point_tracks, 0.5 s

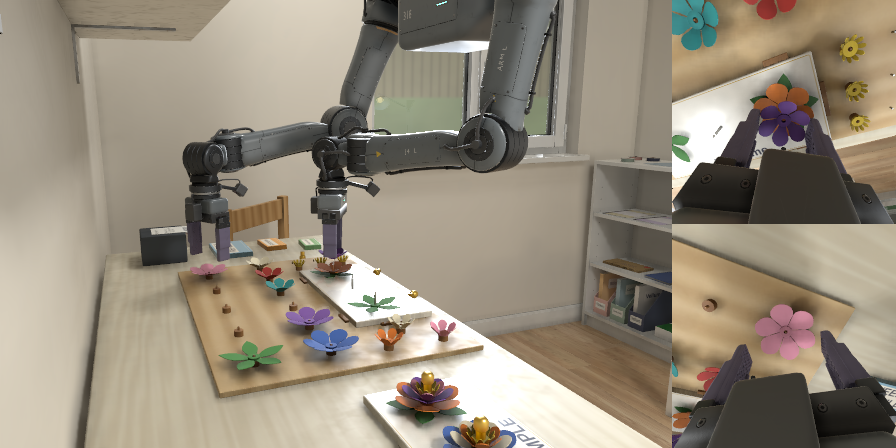R -283 62 1254, 2 98 20, -77 -12 63, 86. L -7 53 1236, 0 98 19, 16 -19 97, 57. Base. Camera 381, -1 -98 -20
0: (205.1, 197.8, 1.230)
1: (223.7, 254.5, 1.221)
2: (193.9, 247.5, 1.288)
10: (331.5, 193.1, 1.213)
11: (334.7, 243.2, 1.274)
12: (328.7, 251.4, 1.199)
base: (0.000, 0.000, 0.000)

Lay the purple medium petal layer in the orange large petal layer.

0: (203.5, 202.7, 1.233)
1: (221.9, 259.3, 1.224)
2: (192.3, 252.1, 1.290)
10: (332.0, 193.4, 1.212)
11: (335.2, 243.4, 1.273)
12: (329.4, 251.7, 1.199)
